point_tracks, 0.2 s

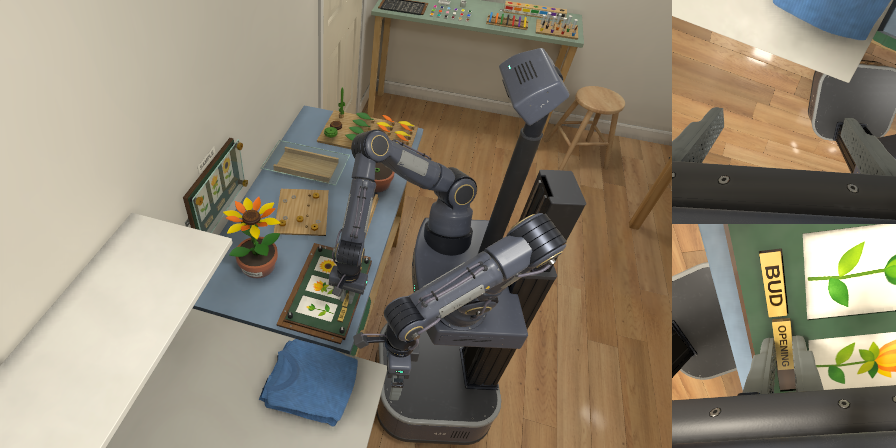R 35 236 1581, -2 69 72, -95 -25 21, 15. L 135 347 1172, -2 69 72, 4 -72 69, 110. Base. Camera 1335, 2 -69 -72
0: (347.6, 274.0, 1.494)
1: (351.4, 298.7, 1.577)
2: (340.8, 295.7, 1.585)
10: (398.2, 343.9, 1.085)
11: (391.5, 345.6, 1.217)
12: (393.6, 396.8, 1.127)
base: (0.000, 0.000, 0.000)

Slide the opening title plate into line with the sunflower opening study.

0: (347.6, 273.9, 1.495)
1: (350.5, 298.5, 1.578)
2: (341.7, 295.9, 1.584)
10: (398.2, 343.7, 1.085)
11: (391.5, 345.5, 1.217)
12: (393.6, 396.6, 1.127)
